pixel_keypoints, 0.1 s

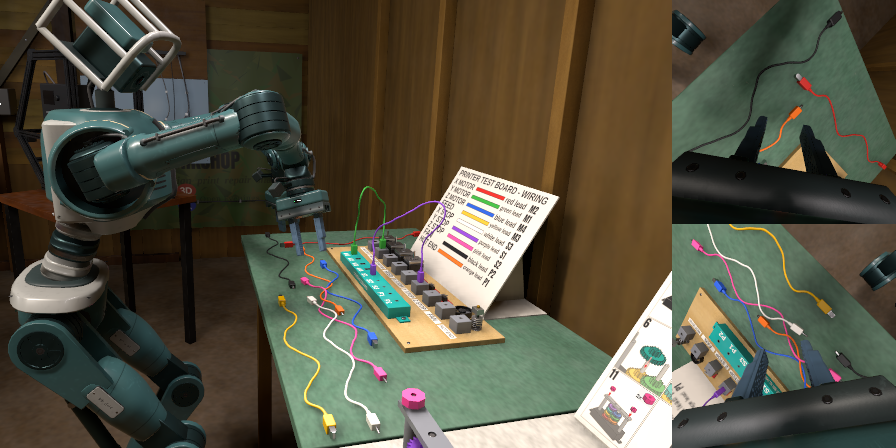R -55 54 1146, 19 98 -8, -92 20 33, 44. L -131 -5 1443, 4 82 58, 64 -47 61, 44. Base. Camera 467, 3 -97 -25

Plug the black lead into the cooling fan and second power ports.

R457472552477542542450550527 L444446538453488540435500546 B500500500
